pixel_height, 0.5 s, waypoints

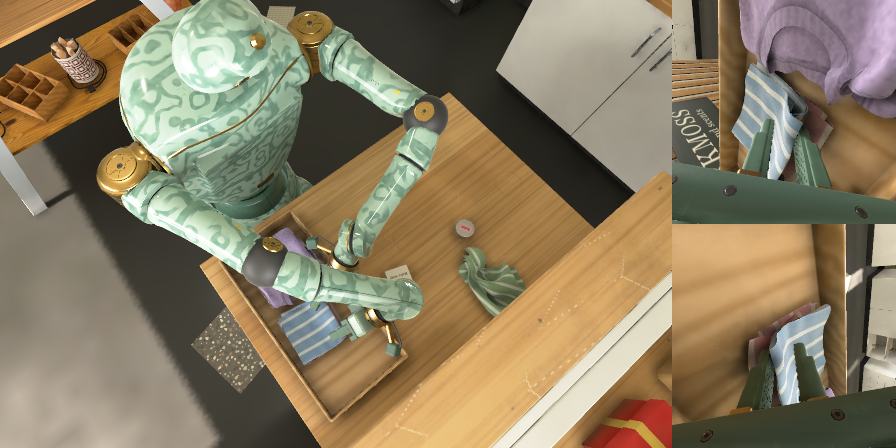R 1 960 80, -63 73 -27, -59 -67 -45, 22. L -46 961 151, -41 73 -54, 59 67 46, 22. Base. Camera 1011, -1 94 34, 100 1 0

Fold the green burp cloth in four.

R360310137507500491500 L339279136508500491500 B500500500
